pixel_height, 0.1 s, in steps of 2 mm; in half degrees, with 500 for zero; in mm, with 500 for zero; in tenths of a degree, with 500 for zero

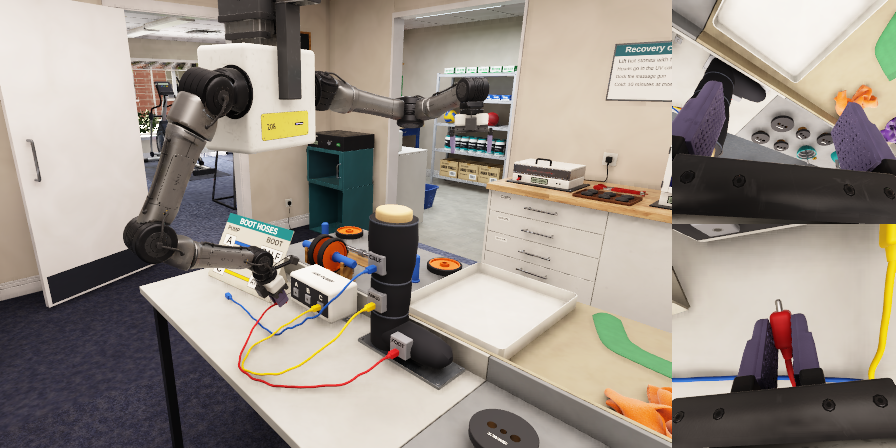R -176 644 1247, 32 90 31, 69 1 -72, 16. L 414 183 1346, 4 100 -9, 94 -7 -32, 94. Base. Camera 1517, 0 30 95, 100 0 0

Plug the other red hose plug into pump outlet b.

R287301430500505500484 L470148667 B500500500
